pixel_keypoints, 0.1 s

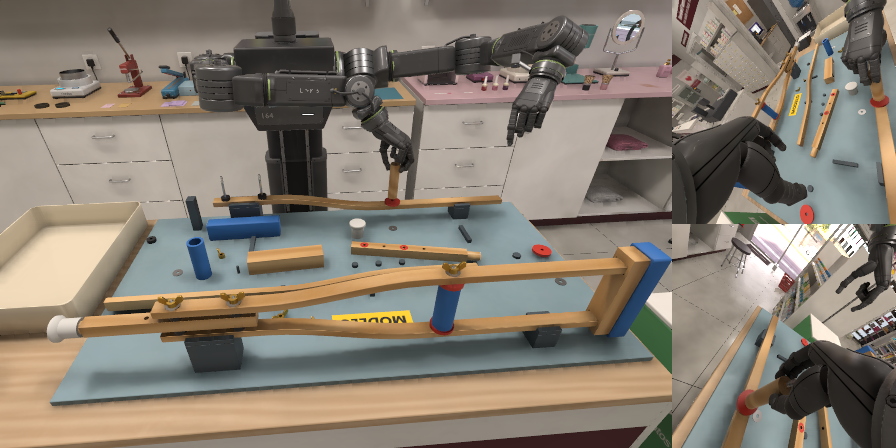R 143 -140 910, 0 84 54, 98 10 -16, 17, tips 13 26 104, 19 54 105, 5 55 105, -8 36 47, -19 35 42. L 382 -186 788, 1 83 55, 65 -42 63, 32, tips 13 -8 105, 13 -69 105, 5 -37 62, -8 -34 55, -18 -33 50. Base. Camera 551, -1 -83 -55

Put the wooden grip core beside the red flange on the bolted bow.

R561349507553419505562420508t500510497i500496499m500494497r500500500l500500500 L693279500682362503672374498t500500500i500501500m500500500r500500500l500500500 B500500500
